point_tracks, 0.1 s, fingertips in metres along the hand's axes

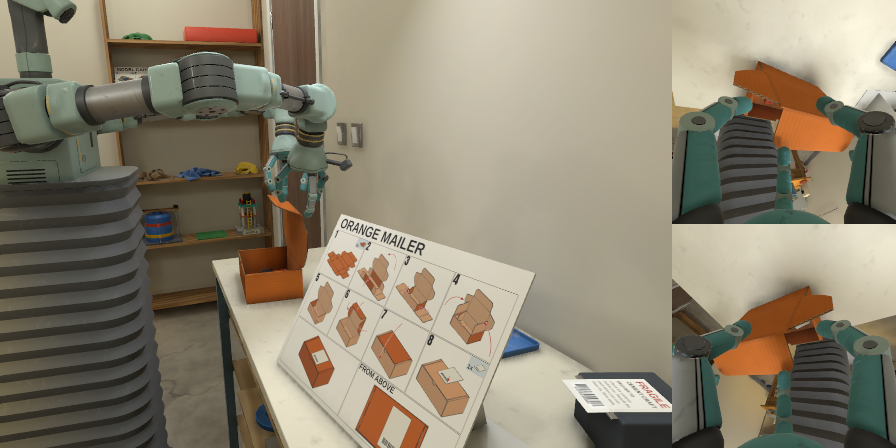R -80 -55 1144, -14 86 49, -65 29 -70, 82, tips 0 -49 147, 43 25 147, -43 25 147. L -140 -101 1348, 3 99 -10, 95 -6 -32, 82, tips 0 49 146, 42 -25 147, -43 -25 147. Base. Camera 451, -2 -97 -23
0: (307.6, 154.0, 1.085)
1: (316.2, 195.0, 1.180)
2: (286.4, 205.9, 1.108)
3 thumb: (0.000, -0.049, 0.147)
4 index: (0.043, 0.025, 0.147)
5 middle: (-0.043, 0.025, 0.147)
10: (284.8, 146.1, 1.360)
11: (302.3, 185.8, 1.332)
12: (269.6, 188.9, 1.364)
13 thumb: (0.000, 0.049, 0.146)
14 index: (0.042, -0.025, 0.147)
15 middle: (-0.043, -0.025, 0.147)
base: (0.000, 0.000, 0.000)

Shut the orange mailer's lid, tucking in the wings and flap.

0: (307.4, 153.6, 1.086)
1: (316.1, 194.7, 1.181)
2: (286.2, 205.5, 1.109)
4 index: (0.043, 0.026, 0.146)
10: (284.7, 146.1, 1.362)
11: (302.2, 185.8, 1.334)
12: (269.4, 188.9, 1.366)
14 index: (0.042, -0.024, 0.147)
